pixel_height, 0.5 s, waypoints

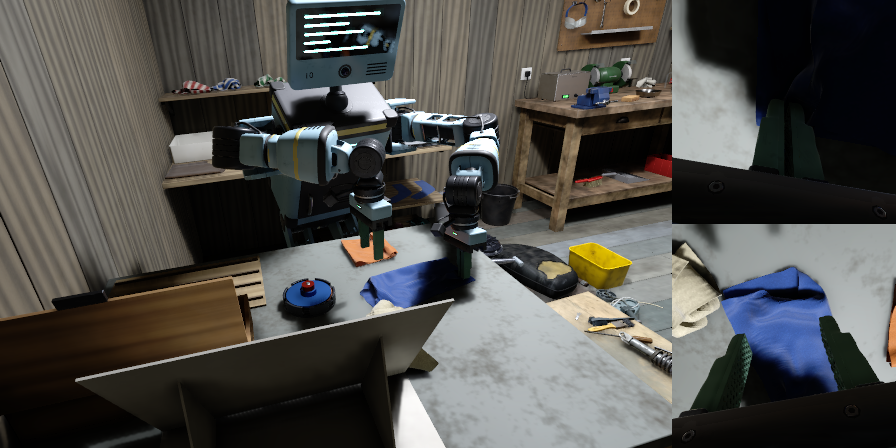R 51 428 791, 1 100 0, -39 1 92, 55. L 282 541 844, 3 99 -13, -30 14 94, 3. Base. Camera 558, -3 42 91, 100 7 0

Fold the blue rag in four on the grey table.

R370247130 L463272015500500500537 B500500500
